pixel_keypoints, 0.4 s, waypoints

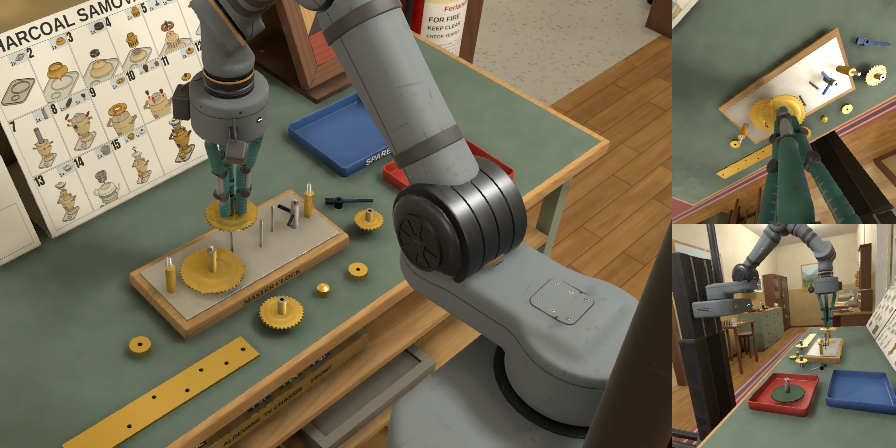R -146 -29 1343, -6 74 67, 61 -51 61, 11. Base. Camera 1017, 5 -74 -67

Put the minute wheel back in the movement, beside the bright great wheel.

R395404523390509523402494521 B500500500
